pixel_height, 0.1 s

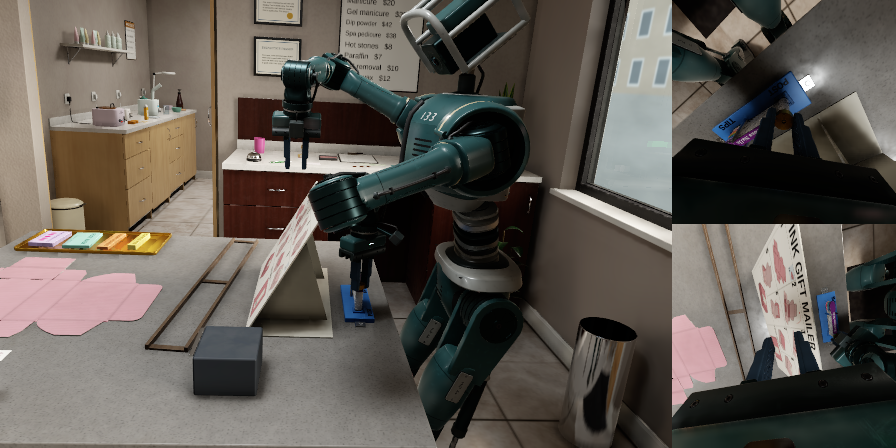R -86 202 1218, -1 98 19, 100 0 4, 28. L 82 465 1120, 0 100 0, -72 -1 -70, 23. Base. Camera 547, 1 28 96, 100 -5 0

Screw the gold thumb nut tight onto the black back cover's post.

R295162345500500500500 L359283082500559500477 B500500500
